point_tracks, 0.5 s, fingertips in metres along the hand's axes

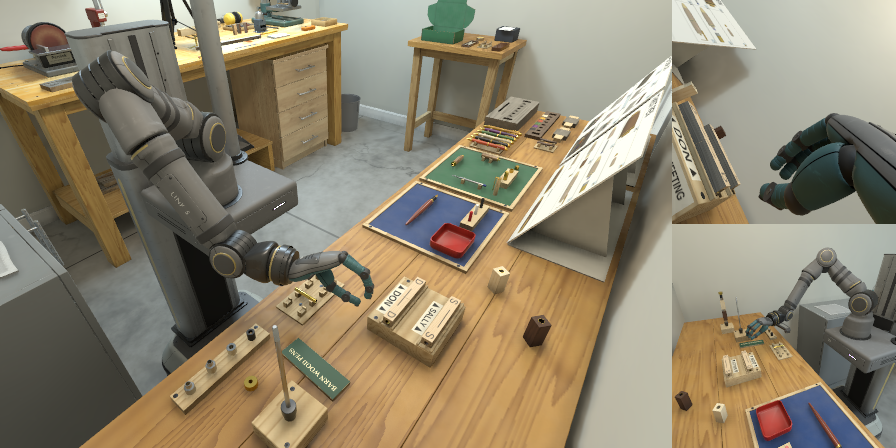R 39 113 604, 70 71 8, 67 -61 -42, 15, tips 13 26 105, 17 53 105, 4 53 105. Base. Camera 552, -1 -80 -60
0: (306.3, 240.5, 0.594)
1: (352.2, 299.5, 0.611)
2: (367.3, 287.9, 0.596)
3 thumb: (0.013, 0.026, 0.105)
4 index: (0.017, 0.053, 0.105)
5 middle: (0.004, 0.053, 0.105)
base: (0.000, 0.000, 0.000)

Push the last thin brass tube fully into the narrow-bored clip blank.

0: (277.6, 239.3, 0.640)
1: (326.9, 292.0, 0.634)
2: (339.8, 275.5, 0.637)
3 thumb: (0.013, 0.025, 0.105)
